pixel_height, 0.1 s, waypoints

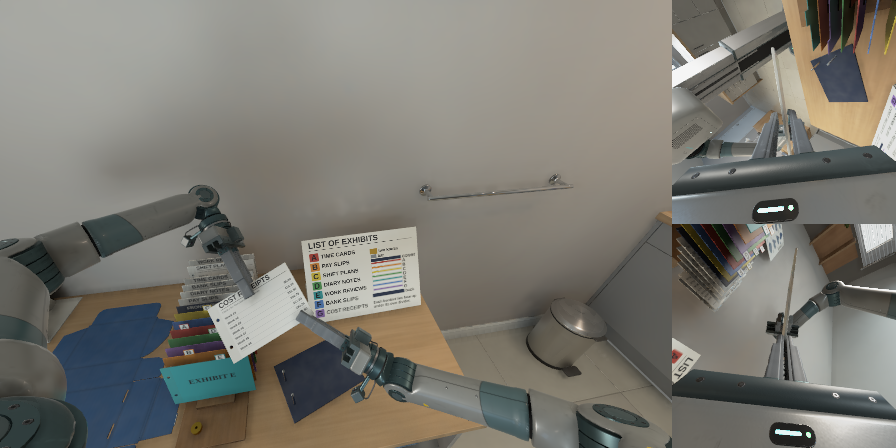R -77 543 375, -86 -32 39, -6 -71 -71, 3. L -205 509 420, 52 58 -62, 6 71 71, 20. Base. Camera 852, 0 59 81, 100 0 0

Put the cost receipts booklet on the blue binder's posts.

R305318306500500501497 L246284353500500500500 B499500500
